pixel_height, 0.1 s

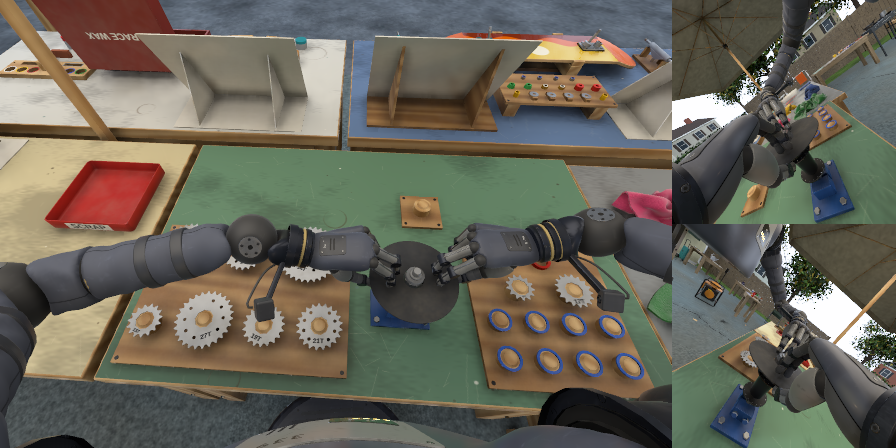R 191 475 220, -57 82 -4, -82 -57 -5, 19, tips 15 30 124, 23 63 125, 6 65 125, -10 43 56, -22 42 51. L 74 474 217, 57 82 -1, -82 57 1, 18, tips 15 -30 124, 24 -62 125, 6 -64 124, -10 -43 56, -22 -42 51. Base. Head -5 55. Camera 621, 0 82 57, 100 0 0

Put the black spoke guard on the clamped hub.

R446279138500500499485t502511497i500499500m501496500r500500500l500500500 L379280138500500501485t501489497i500503499m500502499r500500500l500501500 B500500500
